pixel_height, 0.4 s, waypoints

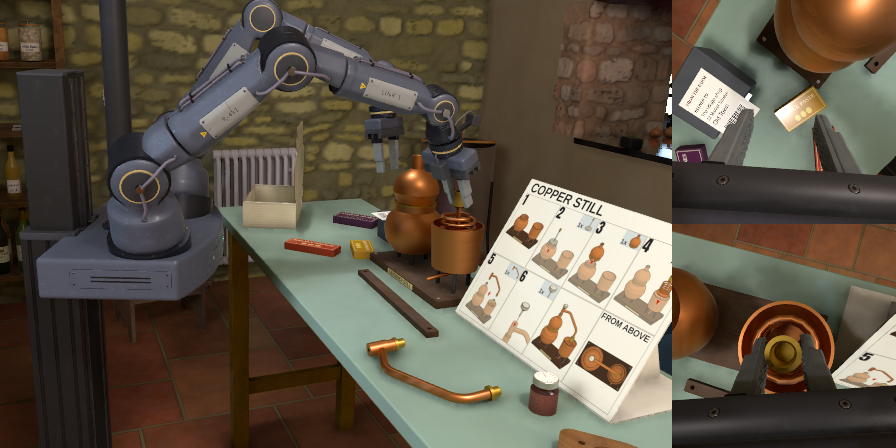R 271 330 1395, 33 90 29, 66 0 -75, 28. L 139 318 1679, 12 99 -9, -59 0 -81, 54. Base. Camera 546, 1 27 96, 100 -3 0

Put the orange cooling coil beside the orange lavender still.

R458211187500500500472 L387165228 B500500500
